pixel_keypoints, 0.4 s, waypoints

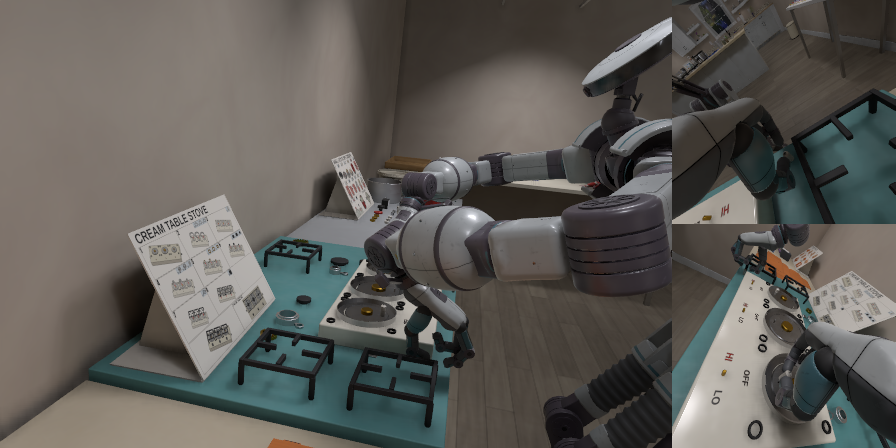R 180 119 1506, -10 97 21, -56 12 -82, 0, tips 24 44 132, 28 70 135, 9 56 78. L 199 279 1039, -8 97 24, -97 -13 22, 12, tips 24 -35 133, 26 -81 135, 9 -55 93. Base. Camera 532, 8 -97 -24

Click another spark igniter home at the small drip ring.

R565505502t502508496i501491496m500500500 L605631503i500500500m500500500 B500500500
